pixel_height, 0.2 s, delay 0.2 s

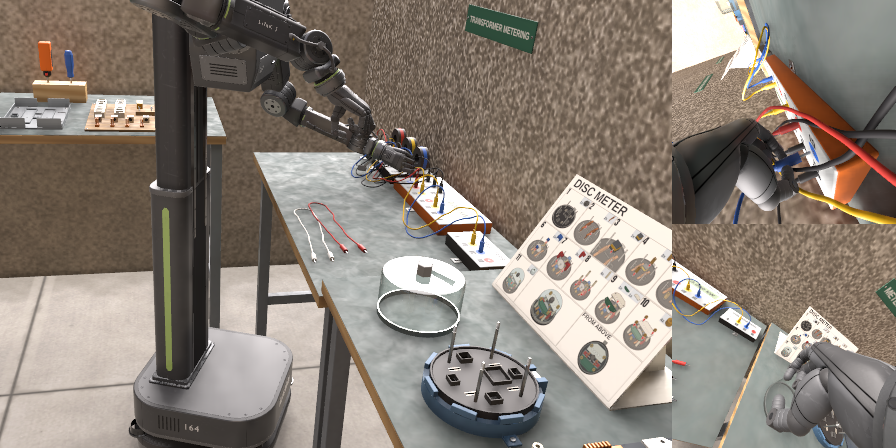R 64 379 1296, 0 100 0, 100 0 1, 12, tips 14 22 91, 14 57 92, 5 37 62, -8 34 55, -18 33 50. L 308 659 1956, 87 39 28, -34 8 94, 2, tips 15 -28 90, 15 -47 92, 6 -38 53, -9 -37 47, -19 -35 42. Base. Camera 731, 3 40 91, 100 -8 0

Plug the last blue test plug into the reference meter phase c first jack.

R350139352500500500499t500499500i501500500m500500500r500500500l500500500 L413172066500500500498t501492496i502508495m500500500r500500500l500500500 B500500500
